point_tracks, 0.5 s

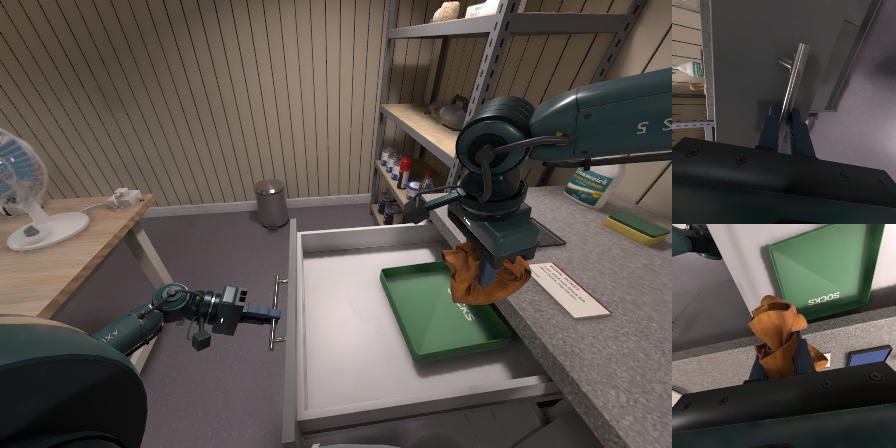R 217 70 372, 27 76 59, -12 -58 80, 18. L -142 213 566, 90 27 33, -41 77 50, 12. Base. Head 20 36. Camera 1301, 0 -81 -59
0: (486.7, 205.8, 0.301)
1: (487.3, 279.4, 0.357)
2: (472.2, 260.7, 0.388)
10: (217.0, 308.3, 0.525)
11: (270.9, 320.1, 0.573)
12: (274.8, 312.1, 0.558)
base: (0.000, 0.000, 0.000)
head: (0.350, 0.627)

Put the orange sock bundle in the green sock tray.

0: (461.8, 211.6, 0.345)
1: (464.0, 276.2, 0.402)
2: (452.3, 260.1, 0.432)
10: (216.3, 309.0, 0.522)
11: (271.3, 319.6, 0.567)
12: (273.8, 314.5, 0.557)
